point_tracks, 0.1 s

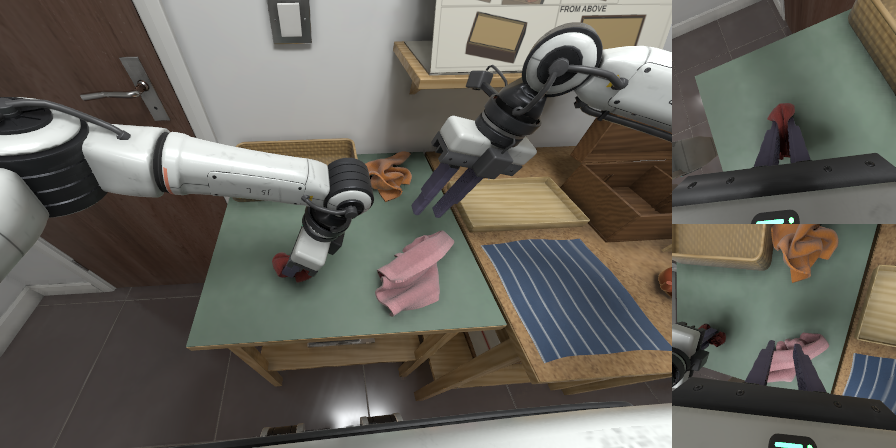R 175 -30 476, -26 57 78, 96 10 25, 35. L -92 87 523, -42 52 75, 21 -75 63, 14. Base. Head -5 50. Camera 1276, 0 -64 -77
0: (471.6, 157.6, 0.382)
1: (415.1, 205.1, 0.469)
2: (440.5, 208.5, 0.483)
10: (310.2, 237.8, 0.433)
11: (292.8, 258.5, 0.534)
12: (287.6, 272.4, 0.512)
base: (0.000, 0.000, 0.000)
head: (-0.088, 0.874)

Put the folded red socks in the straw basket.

10: (307.9, 227.0, 0.424)
11: (290.2, 251.4, 0.523)
12: (285.8, 262.7, 0.505)
